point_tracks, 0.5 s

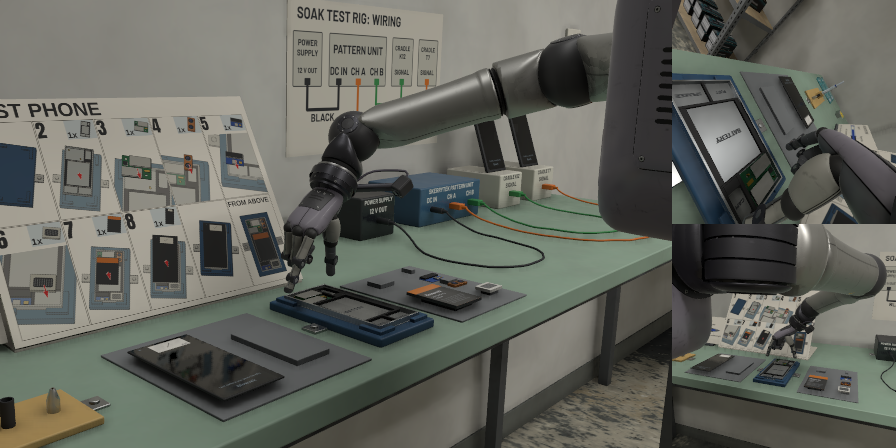R -32 69 958, -10 97 24, -52 16 -84, 59, tips 12 -10 103, 12 88 104, 5 36 62, -9 34 55. Base. Camera 310, 2 -98 -21
0: (318.4, 186.1, 0.929)
1: (326.3, 269.8, 0.992)
2: (292.6, 283.3, 0.925)
3: (0.012, -0.010, 0.103)
4: (0.012, 0.088, 0.104)
5: (0.005, 0.036, 0.062)
6: (-0.009, 0.034, 0.055)
base: (0.000, 0.000, 0.000)

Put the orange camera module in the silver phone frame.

0: (348.6, 185.6, 0.953)
1: (352.2, 269.8, 1.003)
2: (329.2, 278.2, 0.960)
3: (0.013, 0.008, 0.094)
4: (0.012, 0.071, 0.095)
